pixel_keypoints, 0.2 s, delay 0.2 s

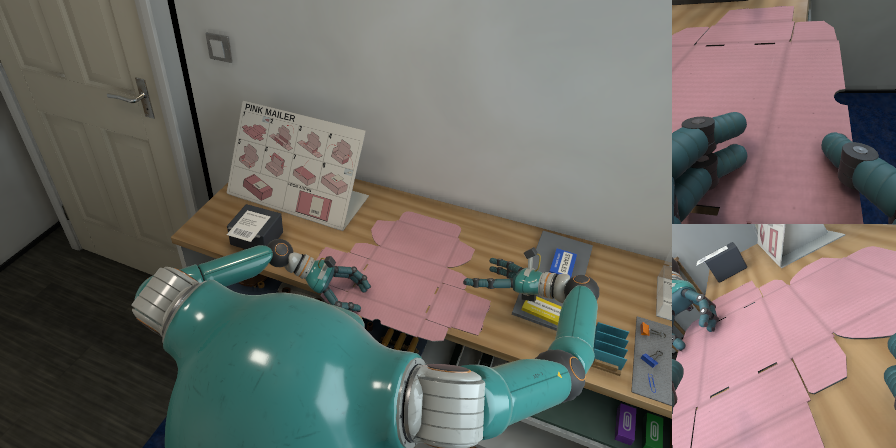R 369 124 1358, -78 -11 62, 63 -22 75, 126, tips 0 -75 145, 12 74 147, -12 74 146. L 60 186 1393, 87 48 9, -34 72 -61, 48, tips 0 33 145, 12 -32 147, -12 -32 146. Base. Camera 1890, -1 -76 -65

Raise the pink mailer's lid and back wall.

R690584509630583509656559508t500500500i500500500m500500500 L479580497516629503525590497t500500501i500500500m500500501 B500500500
